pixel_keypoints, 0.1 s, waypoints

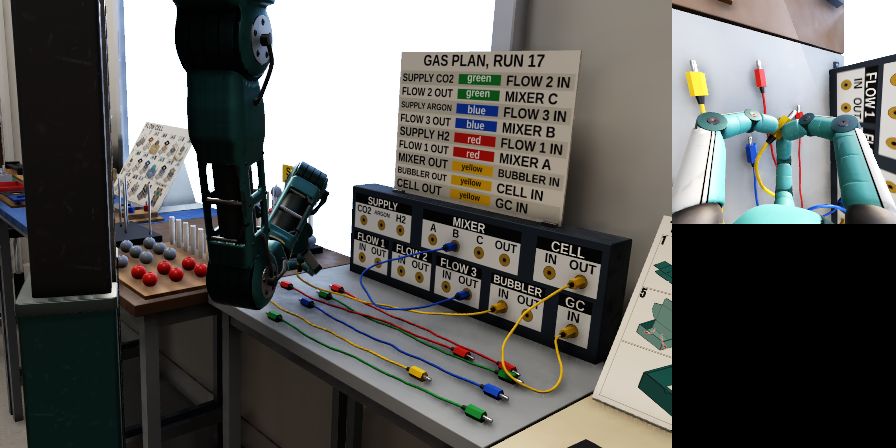R -71 86 1349, 21 59 78, 94 -33 -1, 9, tips 0 -16 137, 6 3 132, -14 8 137. Base. Camera 456, 3 -97 -22

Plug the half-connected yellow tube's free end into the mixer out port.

R419534406442588411451583408t500507495i502502503m506495495 B500500500
